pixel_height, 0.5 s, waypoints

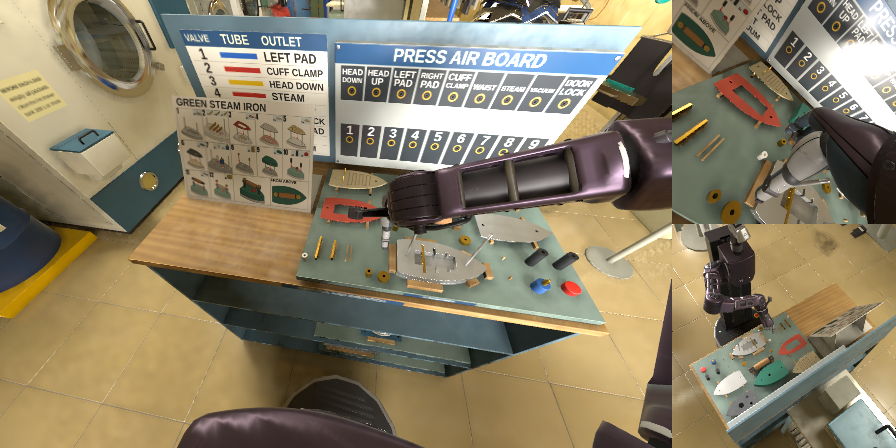R 107 378 310, 0 100 0, 16 0 99, 55, tips 13 -7 104, 13 85 105, 5 37 62, -8 33 56, -18 33 50. Base. Head 14 50. Camera 516, 0 76 65, 100 0 0

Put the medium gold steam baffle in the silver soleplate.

R316238064500500500501t500500500i500500500m500500499r500500500l500500499 B500500500
